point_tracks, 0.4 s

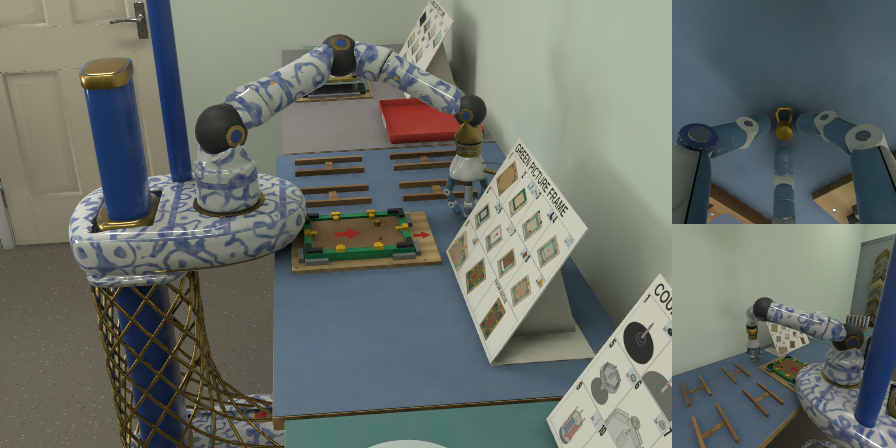R 314 -32 1989, 4 89 45, -91 22 -35, 28, tips 0 -22 146, 19 11 147, -19 11 146. Base. Camera 901, -4 -89 -45
0: (467.4, 163.6, 1.935)
1: (474.5, 207.7, 1.997)
2: (457.4, 212.0, 1.980)
3: (0.000, -0.022, 0.146)
4: (0.019, 0.011, 0.147)
5: (-0.019, 0.011, 0.146)
base: (0.000, 0.000, 0.000)

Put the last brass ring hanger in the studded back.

0: (467.2, 165.8, 1.937)
1: (474.0, 209.9, 1.998)
2: (457.6, 214.0, 1.982)
3: (0.000, -0.020, 0.146)
4: (0.017, 0.010, 0.147)
5: (-0.017, 0.010, 0.146)
